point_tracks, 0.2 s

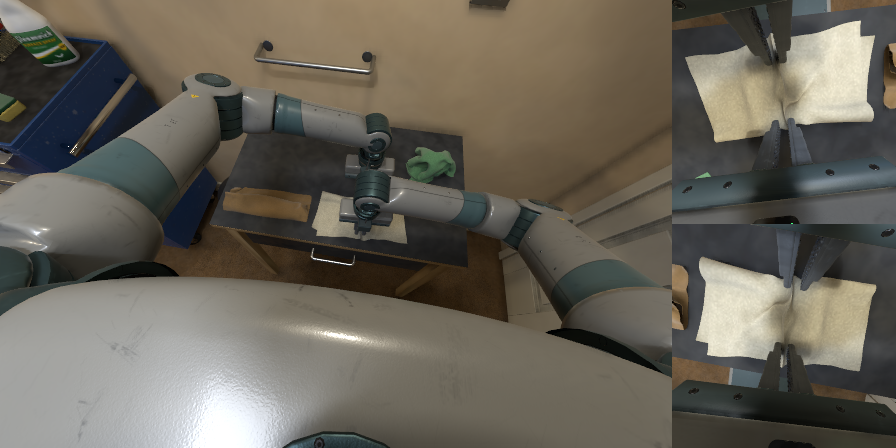R 75 19 754, 0 34 94, 99 11 -4, 11. L 91 -85 803, 0 49 87, -99 -11 6, 15. Base. Camera 1471, 0 -41 -91
0: (363.7, 214.7, 0.641)
1: (354.5, 228.7, 0.754)
2: (364.6, 229.8, 0.753)
10: (367.4, 172.3, 0.698)
11: (357.8, 196.4, 0.804)
12: (368.5, 197.5, 0.802)
base: (0.000, 0.000, 0.000)

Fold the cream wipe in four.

0: (363.8, 214.7, 0.641)
1: (354.6, 228.7, 0.755)
2: (364.7, 229.8, 0.753)
10: (367.1, 172.3, 0.698)
11: (356.2, 196.3, 0.804)
12: (369.7, 197.6, 0.801)
